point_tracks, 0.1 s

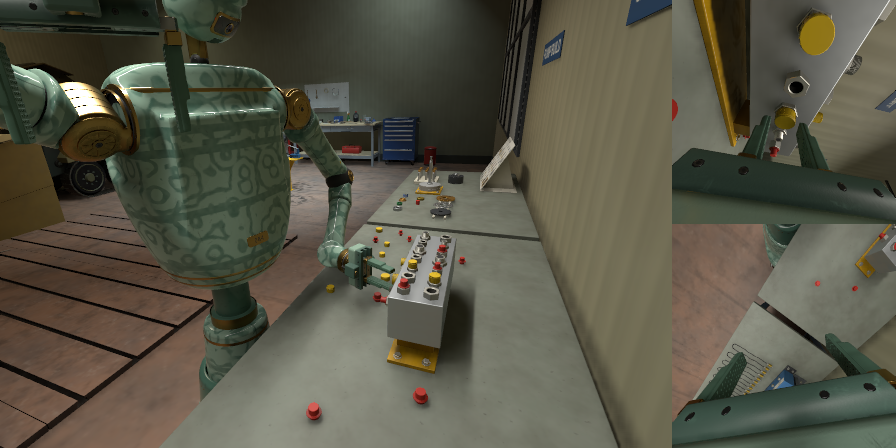R -201 -89 301, 4 94 34, 88 -19 43, 110. L 133 137 863, 70 23 -68, -2 -94 -34, 37. Base. Camera 1395, -4 -94 -34
0: (65.2, -41.3, 0.260)
1: (13.0, 128.0, 0.274)
2: (186.4, 117.8, 0.329)
10: (352.8, 262.5, 0.945)
11: (387.9, 267.1, 0.854)
12: (387.2, 287.1, 0.873)
base: (0.000, 0.000, 0.000)

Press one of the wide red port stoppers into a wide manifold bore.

0: (65.2, -41.3, 0.260)
1: (12.9, 128.0, 0.274)
2: (186.3, 117.8, 0.329)
10: (343.9, 259.8, 0.933)
11: (378.9, 269.5, 0.845)
12: (376.5, 287.3, 0.865)
